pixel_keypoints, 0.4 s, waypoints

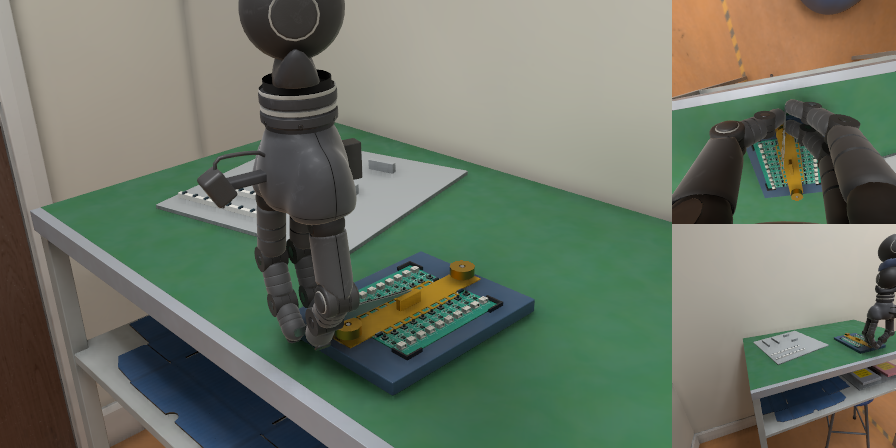R -19 82 694, 5 91 41, -46 -35 82, 0, tips 0 -10 177, 15 11 178, -15 11 179. Camera 1189, -5 -91 -41

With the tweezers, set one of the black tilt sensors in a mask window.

R468457505482657504472641504t500507497i500494498m500494498
